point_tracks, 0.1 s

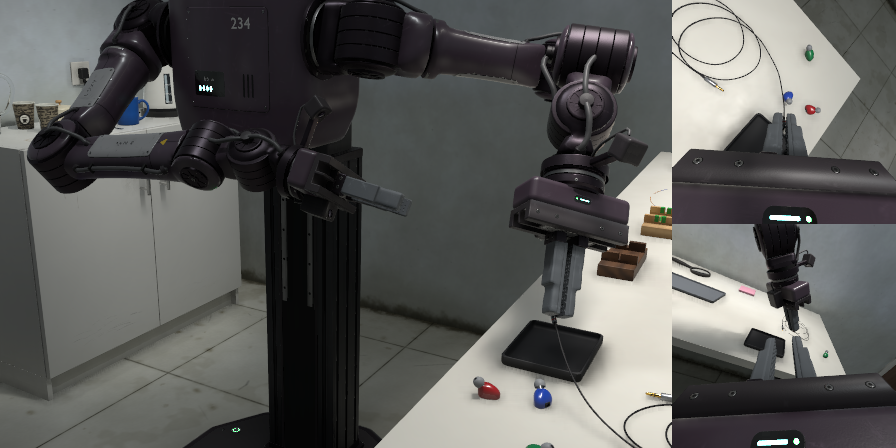R 71 -25 850, 84 29 -45, -41 -21 -89, 20. L 226 81 729, -20 94 -27, -96 -25 -15, 4. Camera 360, 0 -96 -27
0: (310.9, 176.0, 0.904)
1: (400.5, 205.8, 0.868)
2: (389.4, 197.9, 0.832)
10: (570.9, 193.1, 0.761)
11: (546.9, 300.6, 0.727)
12: (568.5, 306.0, 0.730)

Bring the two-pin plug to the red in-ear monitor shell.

0: (316.8, 177.6, 0.900)
1: (407.1, 207.6, 0.864)
2: (396.2, 199.7, 0.828)
10: (564.0, 173.7, 0.764)
11: (525.1, 278.2, 0.744)
12: (543.7, 285.1, 0.751)
